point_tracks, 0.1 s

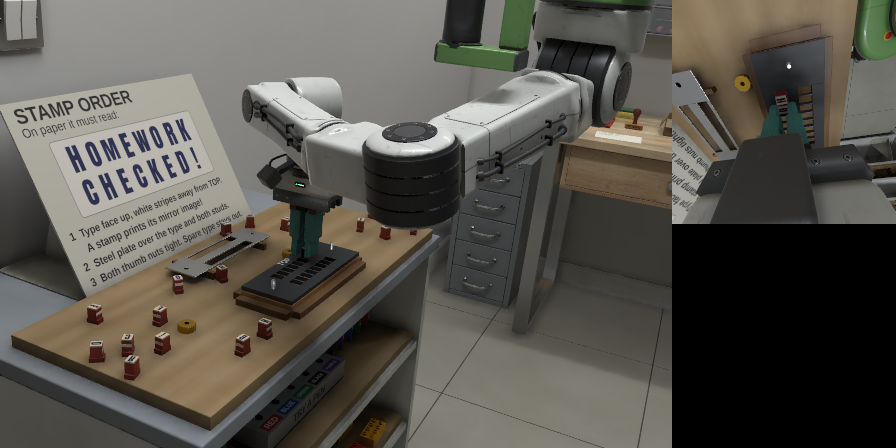R -48 35 1089, -7 93 36, 88 22 -42, 13. Base. Camera 487, 7 -93 -35
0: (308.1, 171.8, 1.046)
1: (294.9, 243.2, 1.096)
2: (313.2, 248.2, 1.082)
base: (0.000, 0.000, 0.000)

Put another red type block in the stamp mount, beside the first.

0: (308.0, 172.0, 1.046)
1: (290.8, 242.3, 1.099)
2: (317.3, 249.5, 1.079)
